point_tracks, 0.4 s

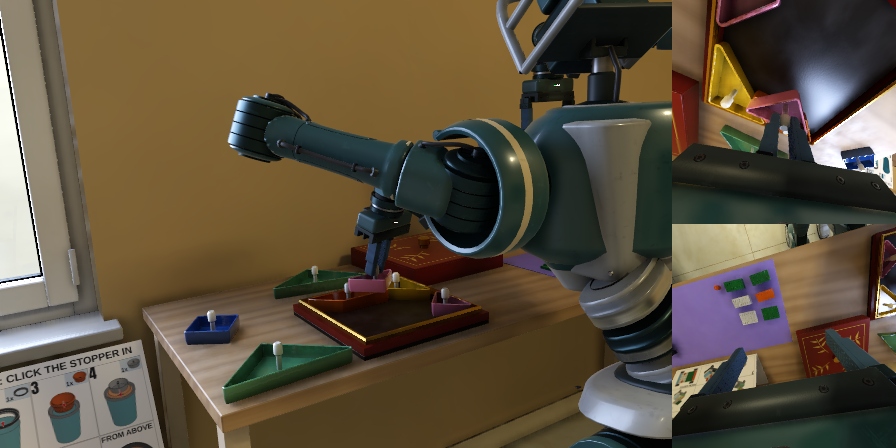R 467 -196 1263, 6 98 20, -88 15 -46, 110. L 77 85 1123, -16 91 39, -70 18 -69, 14. Base. Camera 404, -6 -98 -20
0: (547.0, 78.6, 1.239)
1: (566.7, 132.2, 1.293)
2: (525.0, 136.6, 1.233)
10: (385.5, 210.4, 1.077)
11: (368.3, 268.3, 1.112)
12: (379.4, 264.3, 1.135)
base: (0.000, 0.000, 0.000)

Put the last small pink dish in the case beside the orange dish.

0: (547.1, 78.5, 1.239)
1: (566.7, 132.2, 1.293)
2: (525.1, 136.6, 1.233)
10: (385.6, 215.6, 1.079)
11: (370.8, 272.4, 1.118)
12: (377.4, 270.0, 1.132)
